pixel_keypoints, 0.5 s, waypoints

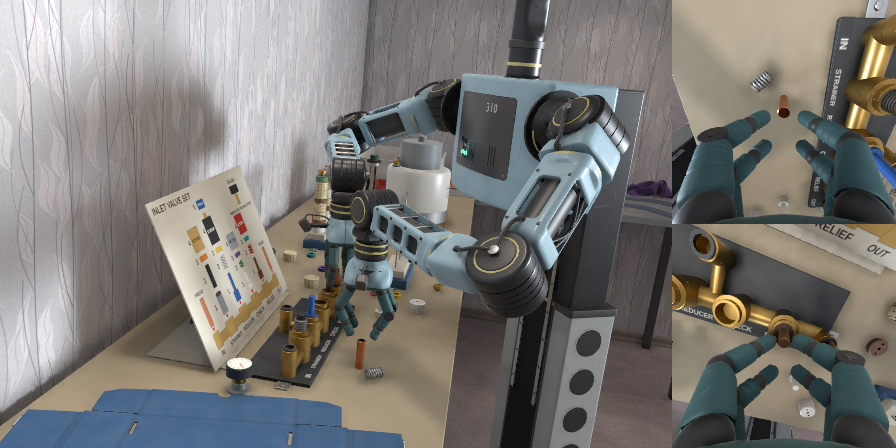R 5 113 1360, -8 96 26, -12 -27 96, 16, tips 19 -16 131, 19 16 130, -19 15 128, -19 -14 128. L 51 186 1178, -7 96 26, -97 -13 20, 28, tips 19 22 131, 19 -22 131, -19 -22 131, -19 22 131. Base. Camera 1348, 7 -96 -25

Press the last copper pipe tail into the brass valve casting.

R496427551494511547491502551t500496500i500503501m500506502r500493502 L531574505512663505541670504i500500500m500500500r500500500
